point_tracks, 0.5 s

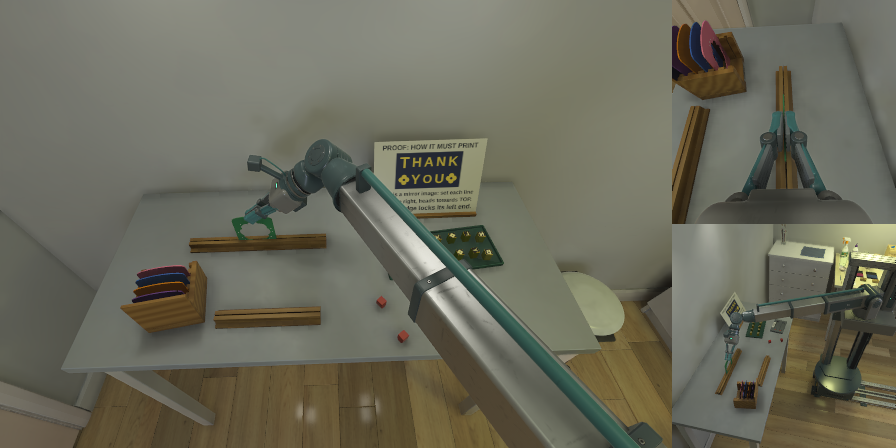R -187 -19 748, -76 43 48, -3 -77 64, 2. Camera 668, -2 -64 -77
0: (288.6, 188.8, 0.690)
1: (250.8, 218.2, 0.741)
2: (252.1, 211.0, 0.755)

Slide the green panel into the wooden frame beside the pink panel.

0: (277.2, 163.3, 0.626)
1: (236.9, 197.1, 0.678)
2: (238.5, 190.2, 0.691)
